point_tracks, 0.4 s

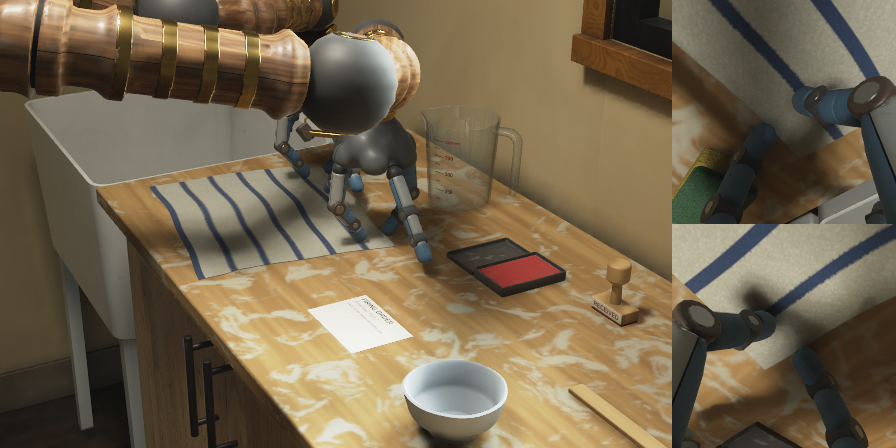R 58 6 1703, 0 91 42, 88 -20 42, 27, tips 0 -23 178, 144 0 160, 0 24 179, -145 0 159. L -34 -100 1935, 1 91 42, -89 20 -42, 26, tips 0 23 178, 146 0 158, 0 -23 179, -143 0 160. Camera 1635, -1 -91 -42
0: (373.8, 153.2, 1.653)
1: (359.3, 230.0, 1.693)
2: (386.2, 224.0, 1.713)
3: (0.000, -0.023, 0.178)
4: (0.144, 0.000, 0.160)
5: (0.000, 0.024, 0.179)
6: (-0.145, 0.000, 0.159)
10: (314.3, 98.9, 1.884)
11: (303.5, 167.6, 1.925)
12: (327.5, 162.7, 1.944)
13: (0.000, 0.023, 0.178)
14: (0.146, 0.000, 0.158)
15: (0.000, -0.023, 0.179)
16: (-0.143, 0.000, 0.160)

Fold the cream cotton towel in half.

0: (374.3, 155.0, 1.655)
1: (362.3, 231.3, 1.696)
2: (384.7, 226.1, 1.713)
3: (0.000, -0.019, 0.179)
4: (0.146, 0.000, 0.157)
5: (0.000, 0.019, 0.179)
6: (-0.146, 0.000, 0.157)
10: (314.6, 100.8, 1.886)
11: (305.8, 168.9, 1.929)
12: (325.5, 164.9, 1.945)
13: (0.000, 0.019, 0.178)
15: (0.000, -0.019, 0.179)
16: (-0.146, 0.000, 0.157)
